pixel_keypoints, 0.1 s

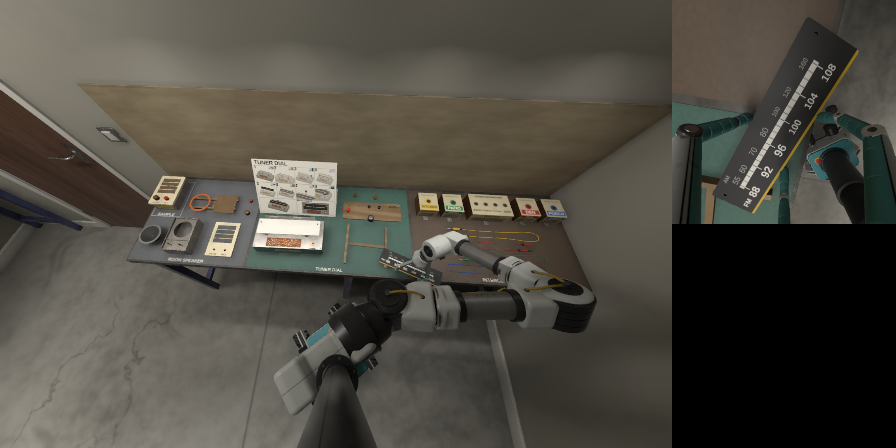R 358 221 1086, -4 46 89, -41 80 -43, 106, tips 0 -59 200, 52 30 200, -52 30 200. Base. Head -35 62. Camera 1080, -1 -46 -89

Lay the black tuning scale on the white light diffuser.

R581555494576551492570582498t500507500i496494500m504494500 E501500
